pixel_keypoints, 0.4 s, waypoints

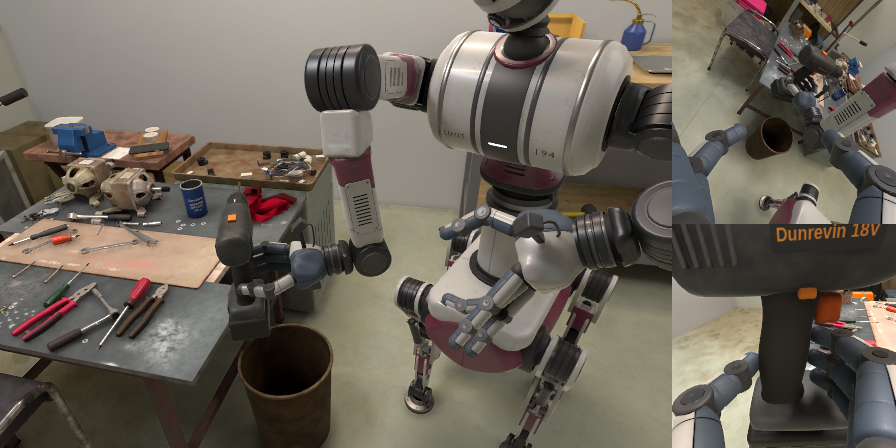R -165 99 839, -98 20 -5, -15 -51 85, 42, tips 0 -31 145, 23 32 147, 0 29 146, -23 32 146. L 149 52 574, -80 21 57, 7 -90 43, 72, tips 0 46 145, 23 -102 130, 0 -44 147, -23 -102 130. Camera 1319, -4 -85 -53

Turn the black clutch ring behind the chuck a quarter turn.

R500545483451603438438582418t500527490i500483496m500486496r500484496 L696517395591495418594602432i500498499m500499500r500498499
